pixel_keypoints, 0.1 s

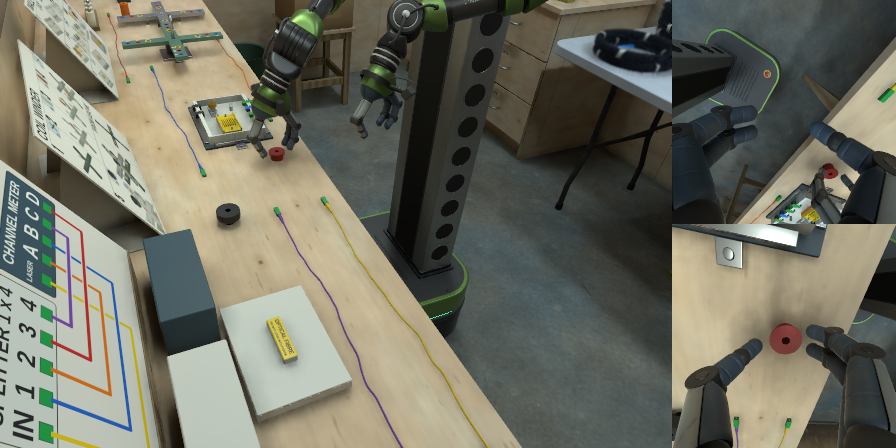R -140 -179 1190, 1 74 67, 79 -41 45, 48, tips 0 -33 145, 12 32 147, -12 32 146. L 84 -206 1140, -4 77 64, -66 46 -59, 52, tips 0 35 132, 12 -34 133, -12 -34 133. Base. Camera 657, 4 -77 -64

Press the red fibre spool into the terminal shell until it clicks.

R434322508426399506452382508t500500500i500500500m500500500 L541284500
